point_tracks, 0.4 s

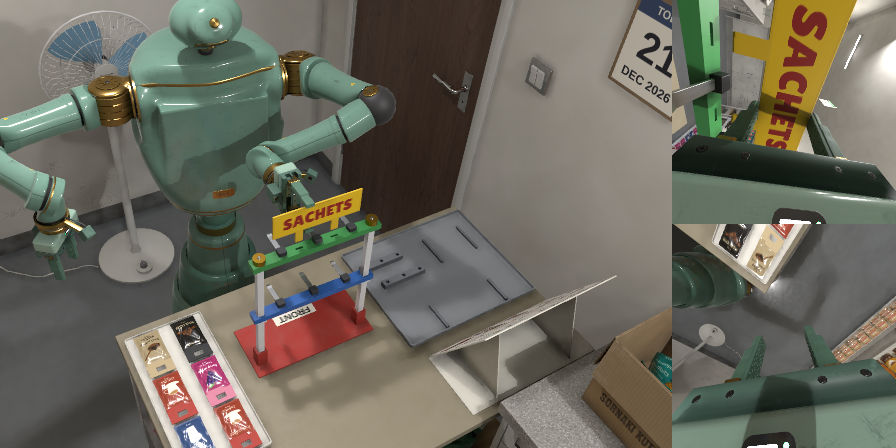R -593 88 1553, -6 71 70, -16 68 -71, 55. L -62 -19 1539, 50 63 -59, 7 -71 -70, 66. Base. Camera 1543, 7 -71 -70
0: (53.4, 224.2, 1.470)
1: (72.5, 250.9, 1.580)
2: (57.8, 275.6, 1.527)
10: (281.6, 181.5, 1.610)
11: (307.4, 200.0, 1.509)
12: (305.6, 228.4, 1.568)
base: (0.000, 0.000, 0.000)

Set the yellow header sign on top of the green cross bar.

0: (53.7, 224.0, 1.470)
1: (72.7, 250.7, 1.580)
2: (58.0, 275.3, 1.527)
10: (282.4, 183.9, 1.616)
11: (307.9, 204.2, 1.518)
12: (306.4, 229.1, 1.571)
